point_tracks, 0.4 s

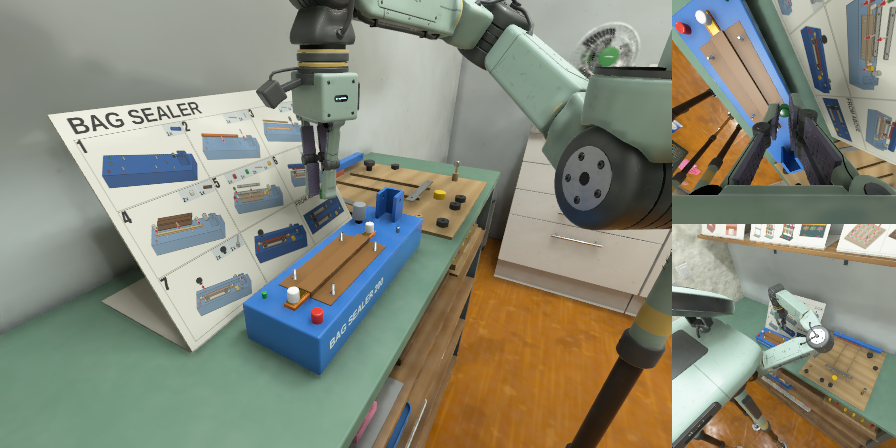R -16 -57 490, 0 89 45, -53 -38 76, 11. Base. Camera 323, 0 -89 -45
0: (322.4, 94.4, 0.436)
1: (329.3, 186.4, 0.478)
2: (318.3, 180.0, 0.502)
base: (0.000, 0.000, 0.000)

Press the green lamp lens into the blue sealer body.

0: (265.9, 116.2, 0.346)
1: (276.4, 225.9, 0.391)
2: (272.7, 218.8, 0.407)
